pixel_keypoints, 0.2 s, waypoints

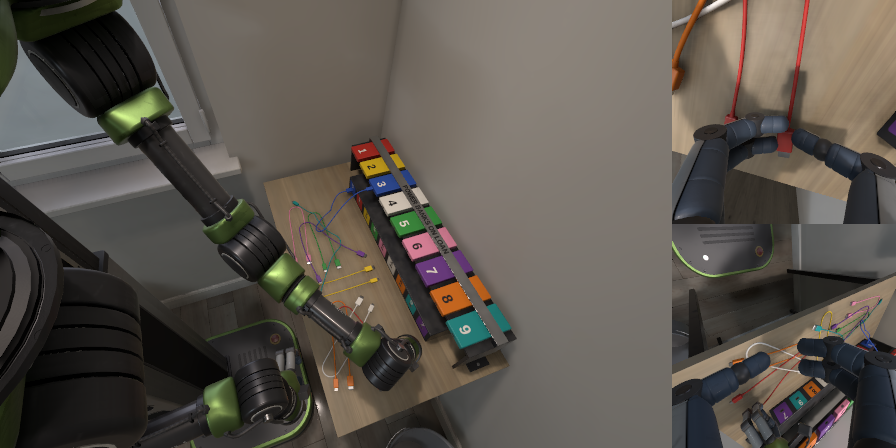R -91 334 739, 5 0 100, -27 -96 1, 25, tips 0 -22 130, 12 21 130, -12 21 130. L 152 365 832, -1 57 82, 80 -49 35, 7, tips 0 16 127, 12 -4 131, -12 -12 130. Base. Camera 910, 1 -58 -82

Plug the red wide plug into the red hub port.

R457753513469732509461700513t500499500i500499500m500499500 L563621474557643477553652476t500494497i500508496m500507497 B500500500
